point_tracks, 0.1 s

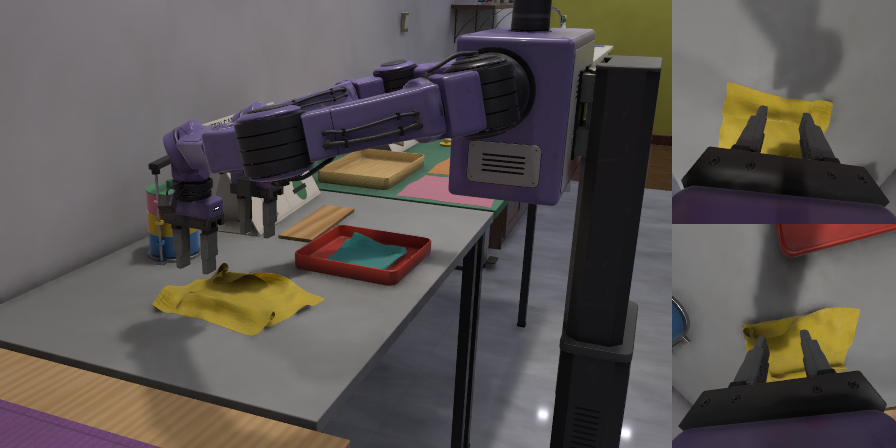R -158 10 1488, -1 95 30, 89 15 -44, 45. L -247 69 1308, -1 95 31, -88 -15 44, 46. Base. Camera 577, 1 -95 -30
0: (255.5, 169.7, 1.452)
1: (243.1, 225.4, 1.502)
2: (270.2, 230.4, 1.474)
10: (192.1, 196.5, 1.272)
11: (180.4, 258.6, 1.323)
12: (210.4, 265.2, 1.294)
base: (0.000, 0.000, 0.000)

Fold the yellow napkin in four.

0: (274.9, 180.3, 1.427)
1: (262.5, 236.3, 1.479)
2: (288.8, 242.3, 1.446)
10: (214.4, 206.7, 1.264)
11: (203.6, 268.4, 1.317)
12: (230.7, 276.0, 1.284)
